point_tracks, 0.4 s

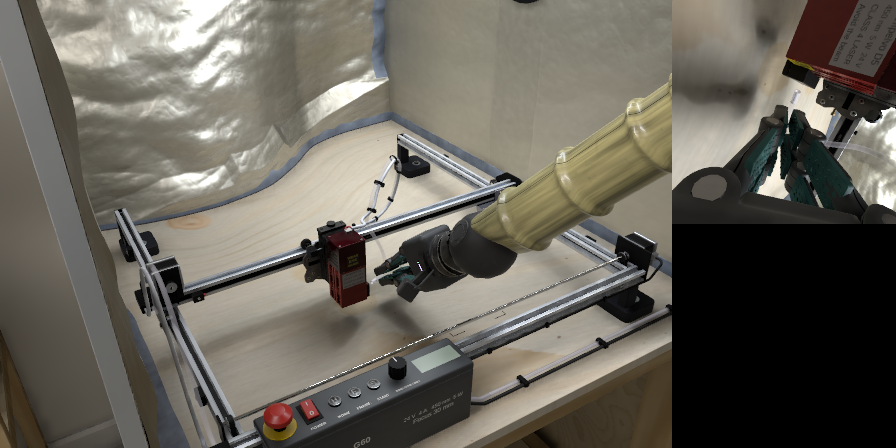R 93 74 1030, -42 21 88, -42 -91 1, 5. Camera 649, -5 -86 -51
0: (434.8, 257.4, 0.924)
1: (396.3, 276.4, 1.029)
2: (389.7, 262.2, 1.030)

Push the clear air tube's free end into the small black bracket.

0: (425.3, 256.6, 0.933)
1: (391.1, 273.9, 1.042)
2: (387.0, 262.2, 1.043)
